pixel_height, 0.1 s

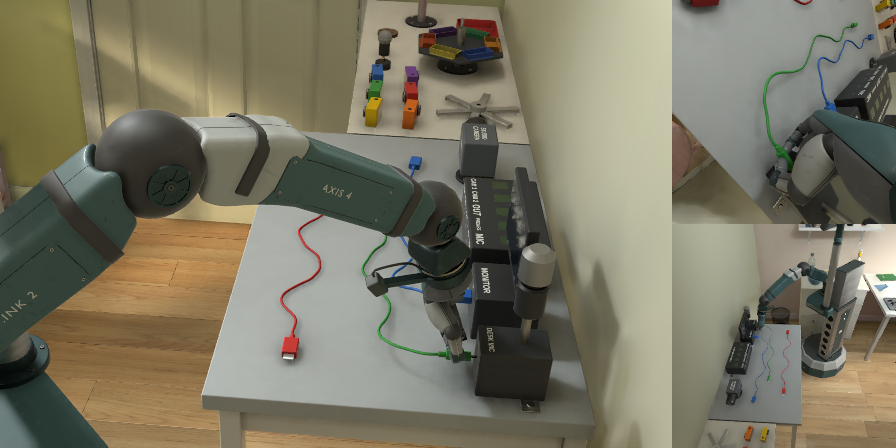R 183 763 880, 32 83 -45, 6 46 89, 2, tips 17 34 106, 18 57 108, 7 45 63. Base. Camera 796, 2 53 85, 100 -3 0

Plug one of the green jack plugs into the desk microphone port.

R463363033500501500498t501509495i502489494m500500500 B500500500
